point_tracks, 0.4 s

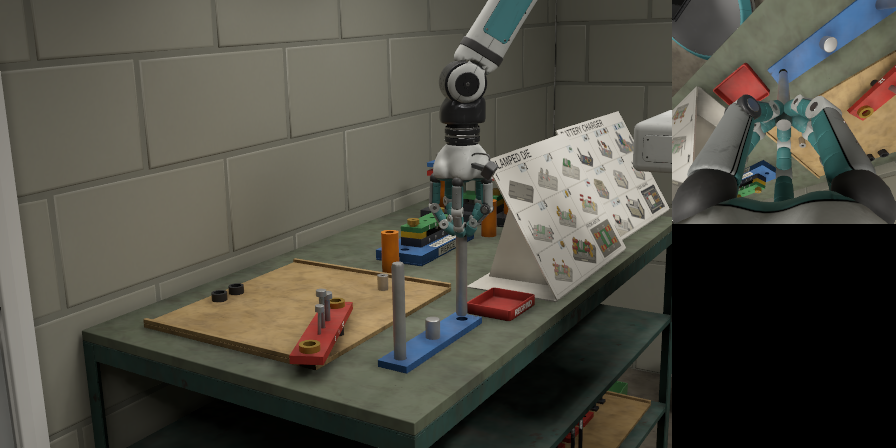R 220 6 1485, 3 97 24, -81 -12 57, 14, tips 0 -13 146, 13 -4 146, 9 12 146, -10 13 146, -14 -5 146. Base. Camera 544, -4 -97 -23
0: (461.1, 158.8, 1.456)
1: (469.5, 227.9, 1.475)
2: (452.1, 225.6, 1.494)
3: (0.000, -0.013, 0.146)
4: (0.013, -0.004, 0.146)
5: (0.009, 0.012, 0.146)
6: (-0.010, 0.013, 0.146)
7: (-0.014, -0.005, 0.146)
base: (0.000, 0.000, 0.000)

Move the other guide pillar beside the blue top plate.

0: (461.2, 159.7, 1.456)
1: (466.1, 228.3, 1.479)
2: (455.6, 226.9, 1.490)
3: (0.000, 0.006, 0.134)
4: (-0.013, 0.003, 0.127)
5: (-0.007, -0.009, 0.128)
6: (0.006, -0.012, 0.126)
7: (0.012, 0.005, 0.126)
